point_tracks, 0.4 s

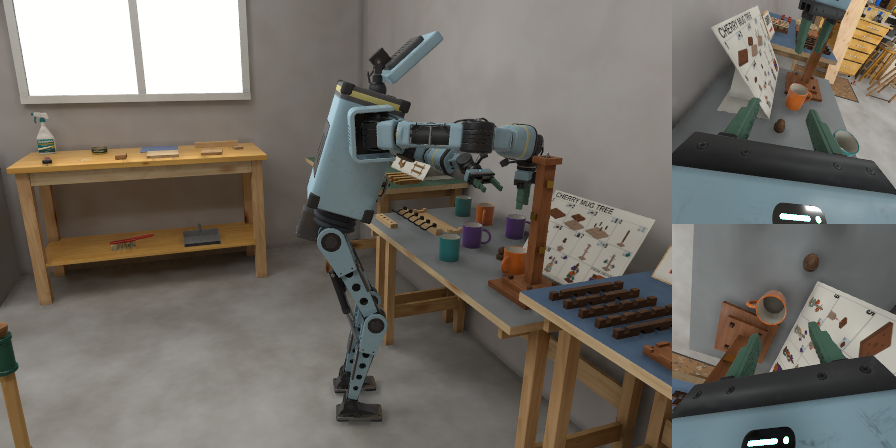R 650 -71 1768, -1 96 30, 56 -24 79, 66. L 621 -142 2021, 29 56 -77, -95 8 -30, 66. Base. Camera 706, 0 -96 -29
0: (525.4, 168.7, 1.732)
1: (517.9, 205.2, 1.734)
2: (524.6, 200.1, 1.802)
10: (475.4, 172.8, 2.114)
11: (481.4, 188.1, 2.008)
12: (499.9, 186.7, 2.034)
base: (0.000, 0.000, 0.000)

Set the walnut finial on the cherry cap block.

0: (514.0, 189.5, 1.826)
1: (511.8, 224.8, 1.822)
2: (509.2, 218.0, 1.902)
10: (475.5, 172.6, 2.113)
11: (481.4, 187.8, 2.008)
12: (499.9, 186.5, 2.033)
